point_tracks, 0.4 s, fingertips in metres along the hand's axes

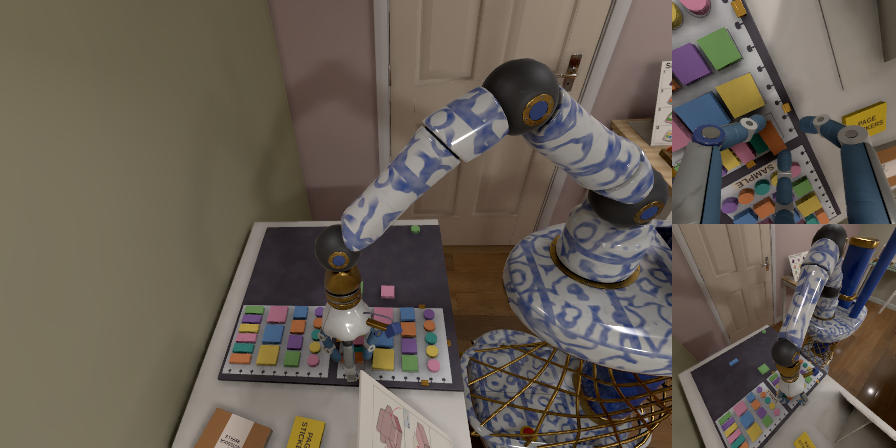R 30 257 711, 11 87 48, -87 31 -38, 45, tips 0 -32 147, 24 14 146, -27 16 147. Base. Camera 715, -11 -73 -68
0: (344.8, 310.9, 0.654)
1: (365.3, 352.0, 0.723)
2: (335.7, 367.3, 0.699)
3 thumb: (0.000, -0.032, 0.147)
4 index: (0.024, 0.014, 0.146)
5 middle: (-0.027, 0.016, 0.147)
base: (0.000, 0.000, 0.000)

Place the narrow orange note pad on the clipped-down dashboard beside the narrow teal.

0: (346.2, 312.9, 0.653)
1: (365.4, 354.6, 0.721)
2: (337.1, 369.0, 0.698)
3 thumb: (0.000, -0.031, 0.147)
4 index: (0.025, 0.014, 0.146)
5 middle: (-0.025, 0.014, 0.146)
